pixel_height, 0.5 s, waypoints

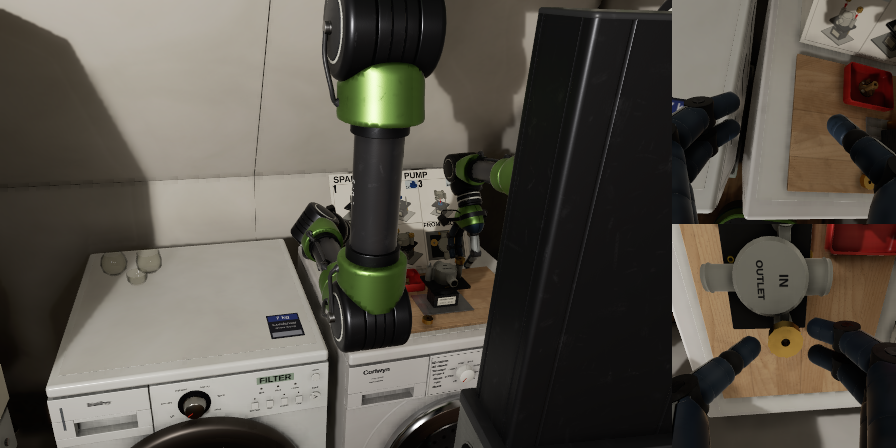R 349 636 1270, -3 100 6, -33 -7 94, 36, tips 0 -27 146, 12 26 147, -12 26 146. L 30 589 1157, -4 74 67, 94 -19 27, 67, tips 0 43 145, 12 -41 146, -12 -42 147. Base. Camera 772, 1 40 92, 100 -3 0

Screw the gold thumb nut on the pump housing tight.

R461255137500352498500t500500500i500499500m500500500 L340257184499500500501i500499500m500499500 B500500500
